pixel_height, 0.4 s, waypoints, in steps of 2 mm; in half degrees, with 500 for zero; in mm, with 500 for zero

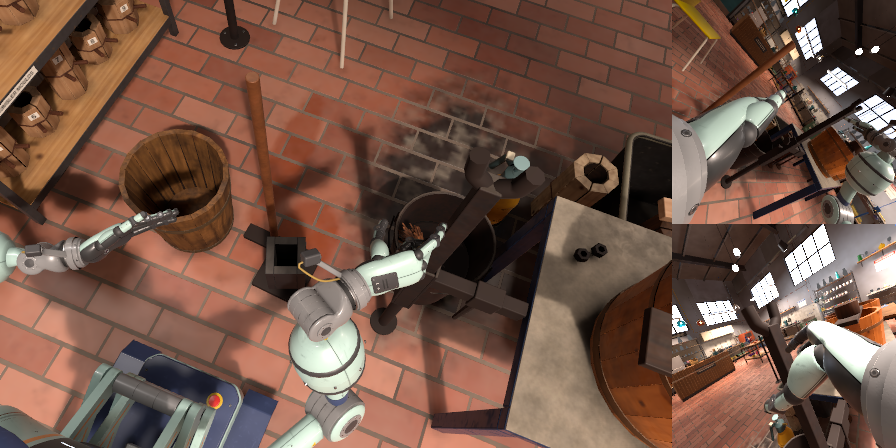R 174 714 301, 37 37 85, 89 -40 -21, 58, tips 15 -3 124, 15 96 125, 7 43 74, -10 40 66. L -309 919 310, 89 0 -45, -45 -3 -89, 28, tips 55 -104 75, 26 -140 101, 5 -154 102, -18 -145 97. Camera 1719, 6 92 39, 100 -7 0

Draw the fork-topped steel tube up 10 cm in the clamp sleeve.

R466232519546508534501t500500500m500500500r500500500 L149255400500500500501t500500500i501498497m500500500r500500500
